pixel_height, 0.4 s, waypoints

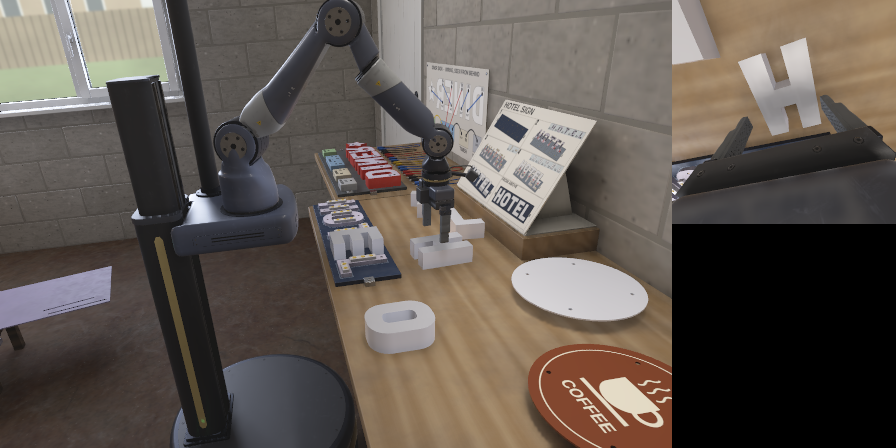R 216 460 1036, -1 100 0, 19 0 -98, 100. Base. Camera 540, -3 38 92, 100 7 0

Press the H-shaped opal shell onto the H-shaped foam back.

R440231073500500499500
